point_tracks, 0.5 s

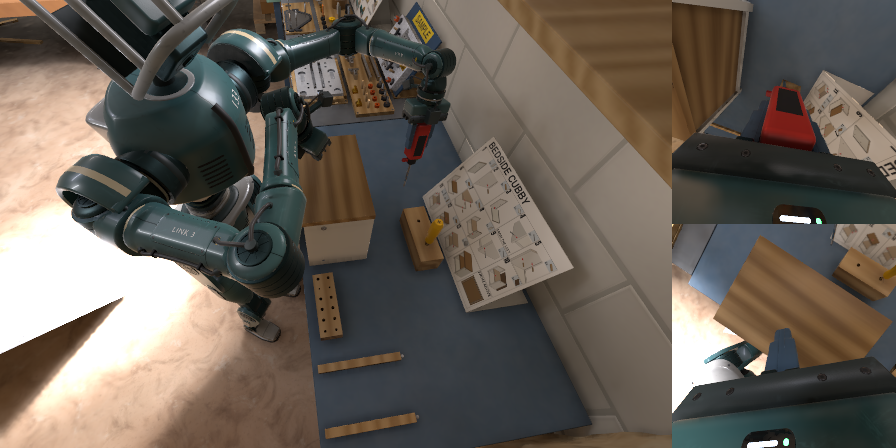R -47 -170 764, 25 20 95, 81 50 -32, 0. L 229 -229 879, -7 72 69, 95 -16 26, 42. Base. Camera 1712, 1 -53 -85
0: (298.0, 130.1, 0.651)
1: (312.6, 152.0, 0.768)
2: (319.0, 155.5, 0.761)
10: (427.5, 100.0, 0.796)
11: (425.3, 141.0, 0.887)
12: (406.0, 143.1, 0.871)
base: (0.000, 0.000, 0.000)

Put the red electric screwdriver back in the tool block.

0: (297.9, 130.2, 0.651)
1: (312.4, 152.0, 0.768)
2: (318.9, 155.6, 0.761)
10: (446.2, 137.6, 0.733)
11: (438.9, 173.1, 0.833)
12: (424.8, 175.1, 0.827)
